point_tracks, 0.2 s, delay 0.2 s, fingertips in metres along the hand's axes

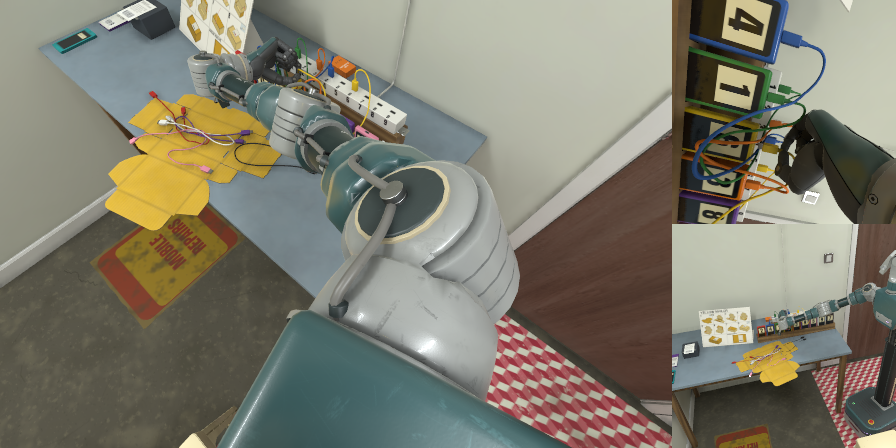R -82 -369 758, 93 22 29, 13 -94 31, 0, tips 17 38 106, 19 51 108, 7 45 63, -10 43 55, -22 42 51. Base. Head -63 62. Camera 1493, 0 -47 -88
0: (252.8, 55.1, 0.723)
1: (301.2, 76.8, 0.755)
2: (302.5, 70.4, 0.761)
3 thumb: (0.017, 0.038, 0.106)
4 index: (0.019, 0.051, 0.108)
5 middle: (0.007, 0.045, 0.063)
6 ring: (-0.010, 0.043, 0.055)
7 little: (-0.022, 0.042, 0.051)
base: (0.000, 0.000, 0.000)
head: (-1.097, 1.081)

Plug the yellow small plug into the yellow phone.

0: (252.1, 58.4, 0.730)
1: (300.6, 78.3, 0.758)
2: (301.8, 71.7, 0.764)
3 thumb: (0.018, 0.046, 0.102)
4 index: (0.021, 0.043, 0.103)
6 ring: (-0.010, 0.043, 0.056)
7 little: (-0.021, 0.041, 0.051)
